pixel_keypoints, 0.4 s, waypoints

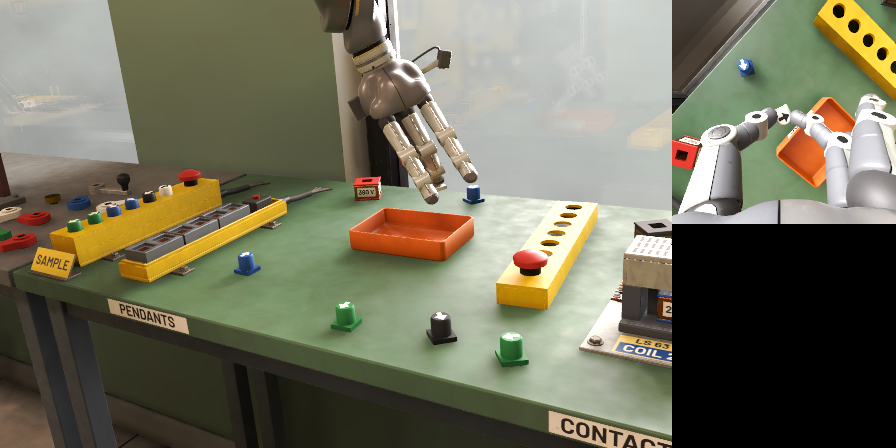R 145 -84 1086, 47 84 28, 11 26 -96, 15, tips 0 -21 175, 30 105 172, 0 18 177, -30 102 173. Base. Camera 371, -10 -94 -32

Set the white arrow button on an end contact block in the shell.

R529311491560412496567414510t500513495i500503498m500481492r500493504 B500500500
